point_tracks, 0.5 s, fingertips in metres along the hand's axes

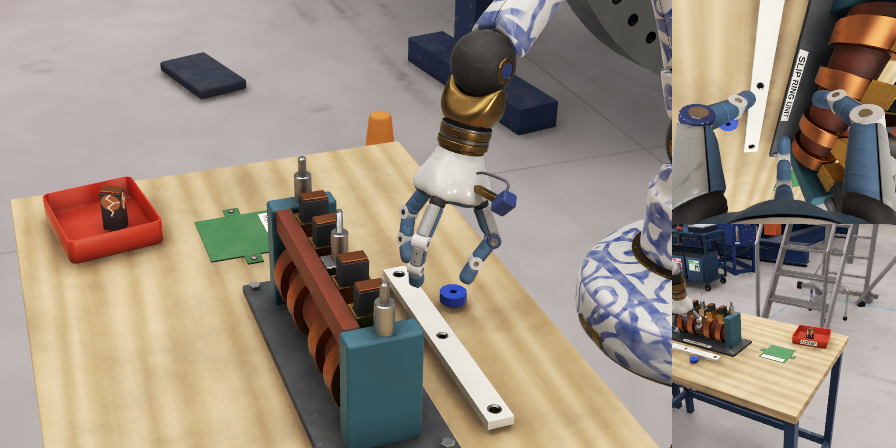R 114 51 1343, -21 93 31, -98 -18 -13, 72, tips 0 -44 147, 38 22 146, -38 22 147. Camera 832, -1 -87 -50
0: (454.4, 170.9, 1.306)
1: (467.4, 271.8, 1.349)
2: (393.1, 258.7, 1.337)
3 thumb: (0.000, -0.044, 0.147)
4 index: (0.038, 0.022, 0.146)
5 middle: (-0.038, 0.022, 0.147)

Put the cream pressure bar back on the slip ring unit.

0: (442.0, 215.1, 1.312)
1: (471.2, 297.7, 1.379)
2: (399.7, 306.9, 1.357)
4 index: (0.039, 0.022, 0.147)
5 middle: (-0.039, 0.022, 0.147)
